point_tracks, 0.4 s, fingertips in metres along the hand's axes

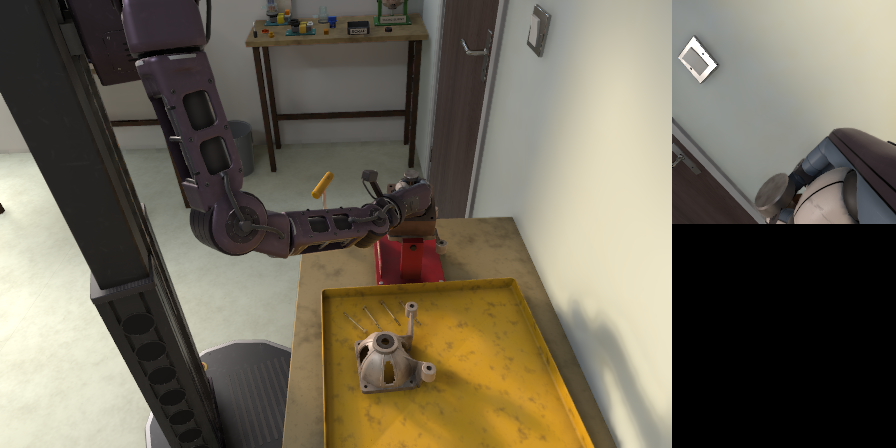R 153 -92 981, 2 -47 88, 100 -2 -3, 0, tips 12 35 103, 14 43 103, 6 38 52, -9 36 47, -18 35 42. Base. Camera 767, -4 -78 -62
0: (417.3, 203.4, 0.875)
1: (404.6, 178.4, 0.981)
2: (414.3, 178.2, 0.981)
3 thumb: (0.012, 0.035, 0.103)
4 index: (0.014, 0.043, 0.103)
5 middle: (0.006, 0.038, 0.052)
6 ring: (-0.009, 0.036, 0.047)
7 little: (-0.018, 0.035, 0.042)
base: (0.000, 0.000, 0.000)

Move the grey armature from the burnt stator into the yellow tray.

0: (418.3, 197.9, 0.863)
1: (405.3, 172.6, 0.969)
2: (415.2, 172.4, 0.969)
3 thumb: (0.017, 0.063, 0.087)
4 index: (0.020, 0.017, 0.086)
6 ring: (-0.009, 0.036, 0.046)
